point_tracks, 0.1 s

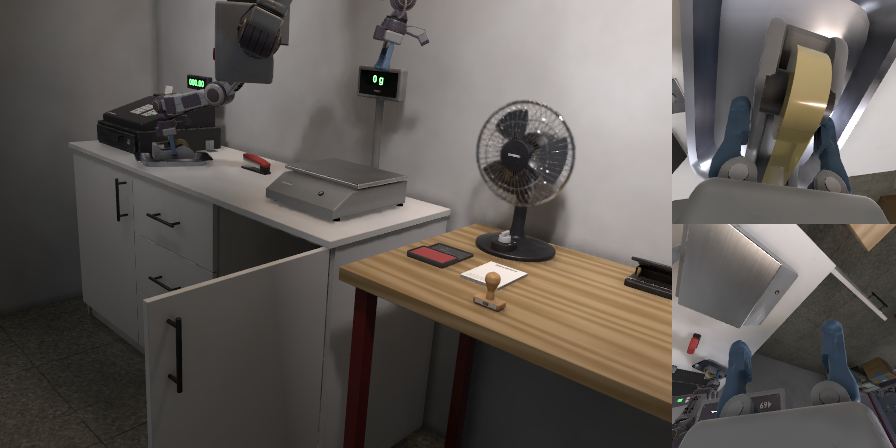R 124 -424 1597, -29 92 26, 12 30 -95, 72. L -629 -283 2286, 10 93 36, 39 29 -87, 64. Base. Camera 866, 6 -95 -29
0: (395.2, 20.2, 1.566)
1: (378.0, 64.4, 1.640)
2: (384.6, 66.2, 1.553)
10: (165.2, 118.6, 2.243)
11: (173.2, 151.5, 2.250)
12: (170.0, 147.5, 2.323)
base: (0.000, 0.000, 0.000)

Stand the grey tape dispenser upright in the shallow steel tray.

0: (395.2, 20.1, 1.566)
1: (378.0, 64.4, 1.641)
2: (384.6, 66.1, 1.554)
10: (164.9, 119.4, 2.244)
11: (172.8, 152.1, 2.255)
12: (169.9, 148.4, 2.320)
